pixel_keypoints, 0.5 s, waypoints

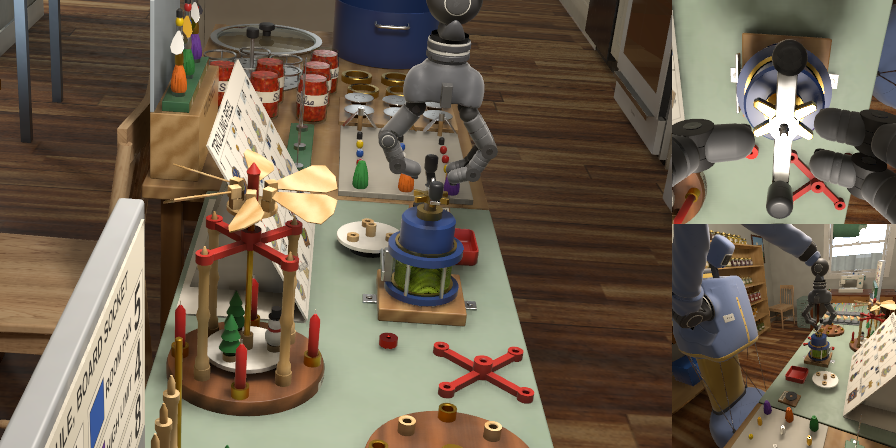R 141 -68 1620, -7 91 42, 100 7 2, 36, tips 0 -31 158, 15 28 160, -15 29 160. Base. Camera 807, 7 -91 -41

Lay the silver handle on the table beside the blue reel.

R604327504574441504616446504t500500500i500501500m500501500
